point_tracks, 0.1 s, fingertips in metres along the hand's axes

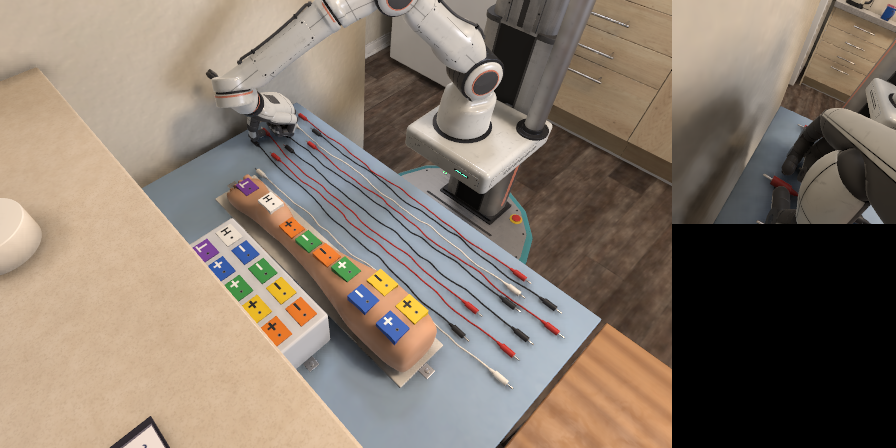R -197 -262 1311, -19 48 86, 75 -50 44, 7, tips 25 46 155, 26 87 156, 9 62 106, -14 57 94, -31 55 85. Base. Camera 860, -3 -62 -79
0: (269.9, 103.7, 1.208)
1: (263.4, 134.8, 1.305)
2: (271.0, 131.0, 1.317)
3 thumb: (0.025, 0.046, 0.155)
4 index: (0.026, 0.087, 0.156)
5 middle: (0.009, 0.062, 0.106)
6 ring: (-0.014, 0.057, 0.094)
7 little: (-0.031, 0.055, 0.085)
base: (0.000, 0.000, 0.000)

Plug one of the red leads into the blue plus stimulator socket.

0: (268.9, 105.3, 1.209)
1: (262.7, 136.2, 1.306)
2: (270.3, 132.4, 1.318)
3 thumb: (0.024, 0.046, 0.155)
4 index: (0.025, 0.087, 0.157)
6 ring: (-0.014, 0.057, 0.093)
7 little: (-0.030, 0.055, 0.084)
